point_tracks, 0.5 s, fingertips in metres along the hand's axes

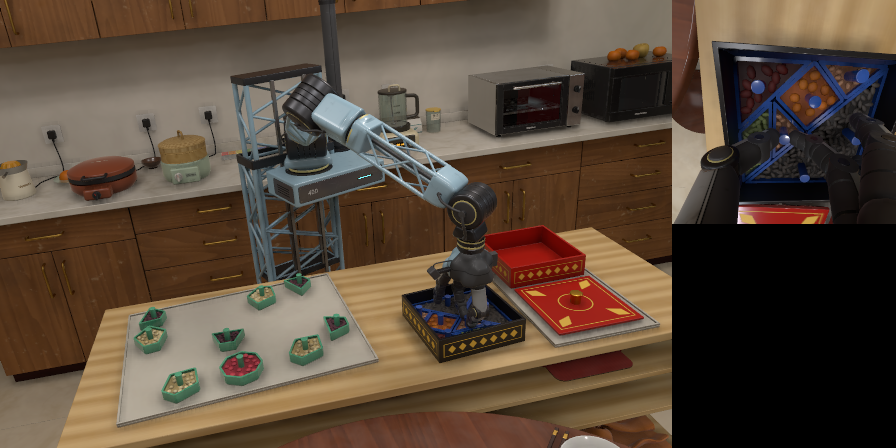R 305 210 1300, 7 90 44, -28 -40 87, 10, tips 0 -17 176, 30 94 176, 0 16 178, -30 107 171. Base. Camera 782, -9 -92 -39
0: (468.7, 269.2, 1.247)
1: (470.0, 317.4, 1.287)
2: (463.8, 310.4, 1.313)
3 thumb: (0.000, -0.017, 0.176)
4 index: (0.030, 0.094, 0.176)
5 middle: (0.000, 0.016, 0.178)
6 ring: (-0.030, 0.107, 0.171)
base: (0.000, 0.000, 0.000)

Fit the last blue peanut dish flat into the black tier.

0: (470.2, 253.8, 1.240)
1: (471.4, 303.2, 1.279)
2: (464.4, 294.5, 1.311)
3 thumb: (0.000, -0.022, 0.176)
4 index: (0.030, 0.099, 0.174)
5 middle: (0.000, 0.020, 0.178)
6 ring: (-0.030, 0.109, 0.170)
